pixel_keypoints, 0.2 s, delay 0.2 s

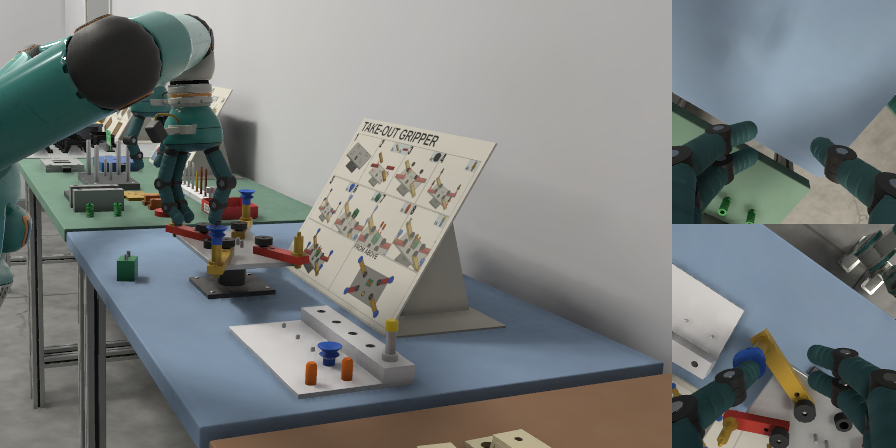R -192 -16 1192, 4 99 14, -87 -3 49, 37, tips 0 -28 146, 12 26 147, -12 27 147. L -363 -124 1678, -5 98 19, -56 13 -82, 41, tips 0 30 145, 12 -29 146, -12 -29 146. Base. Camera 1217, 5 -98 -19

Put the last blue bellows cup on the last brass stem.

R380334466399468468367465467t500500500i500500500m500499500 L316313500305405501326403498t500500500i500500500m500501500 B500500500
